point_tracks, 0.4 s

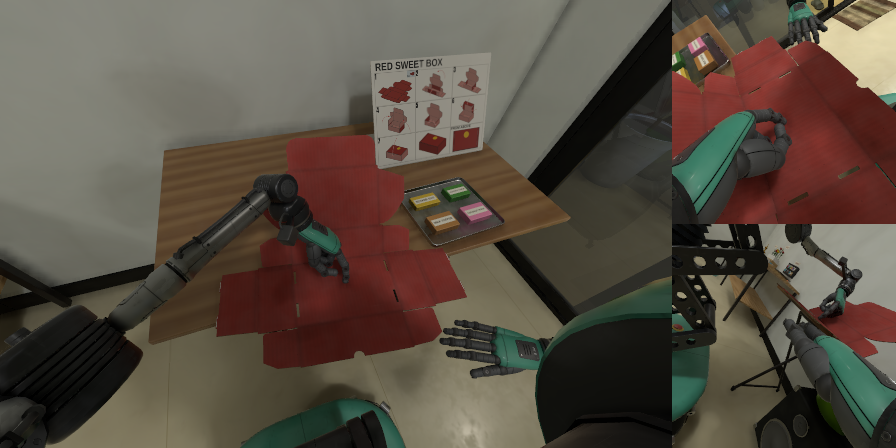R 300 307 596, -53 46 71, -83 -44 -34, 29, tips 55 104 74, 27 143 97, 4 153 102, -18 145 98, -40 123 85. L -41 111 585, -20 82 54, -96 -5 -27, 0, tips 33 -78 94, 31 -109 121, 5 -40 64, -10 -37 59, -22 -37 54. Base. Head -20 41. Camera 1245, 6 -63 -77
0: (524.7, 354.2, 0.511)
1: (476.3, 363.0, 0.604)
2: (461.8, 357.1, 0.588)
3: (0.055, 0.104, 0.074)
4: (0.027, 0.143, 0.097)
5: (0.004, 0.153, 0.102)
6: (-0.018, 0.145, 0.098)
7: (-0.040, 0.123, 0.085)
10: (326.2, 229.6, 0.521)
11: (311.8, 273.4, 0.583)
12: (320.7, 273.5, 0.588)
13: (0.033, -0.078, 0.094)
14: (0.031, -0.109, 0.121)
15: (0.005, -0.040, 0.064)
16: (-0.010, -0.037, 0.059)
17: (-0.022, -0.037, 0.054)
base: (0.000, 0.000, 0.000)
head: (-0.341, 0.722)

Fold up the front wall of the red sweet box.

0: (518.1, 356.7, 0.526)
1: (471.4, 364.8, 0.619)
2: (457.3, 359.1, 0.602)
10: (326.3, 234.4, 0.530)
11: (311.3, 277.1, 0.591)
12: (320.0, 277.1, 0.597)
13: (0.033, -0.078, 0.095)
14: (0.029, -0.110, 0.121)
